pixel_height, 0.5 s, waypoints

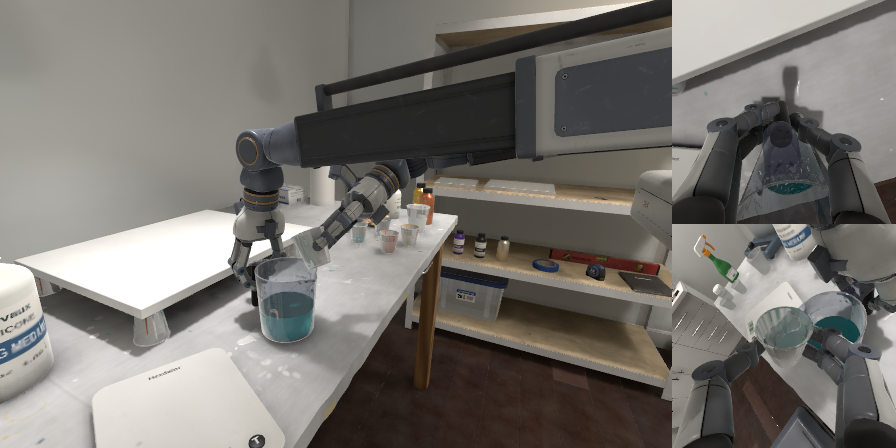R -27 188 526, -66 54 -51, -25 48 84, 38, tips 0 -27 146, 12 30 146, -12 27 146. L -143 282 603, -11 99 13, 77 0 64, 8, tips 0 13 145, 12 -13 146, -12 -13 146. Camera 353, 0 28 96, 100 -1 0

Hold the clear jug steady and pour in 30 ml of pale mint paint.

R322246161532500529486t500508498i500493499m500494499 L257276072500498500492t500492497i500505498m500506498
